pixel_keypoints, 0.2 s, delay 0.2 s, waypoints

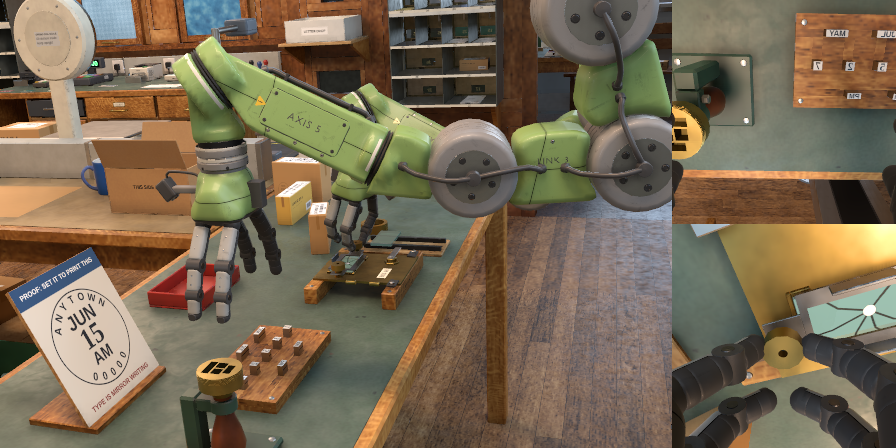R 25 27 1457, -11 90 43, -57 29 -77, 19, tips 19 -17 147, 18 18 147, -18 11 144, -18 -13 145. L -121 76 947, 7 95 30, 33 -31 89, 126, tips 18 74 147, 18 -74 147, -18 -74 147, -18 74 147. Base. Camera 535, -7 -95 -30

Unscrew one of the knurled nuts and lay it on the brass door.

R521432504511518493510525498t500515493i500477490m500484492r500516492 L391449501426558500373625501 B500500500
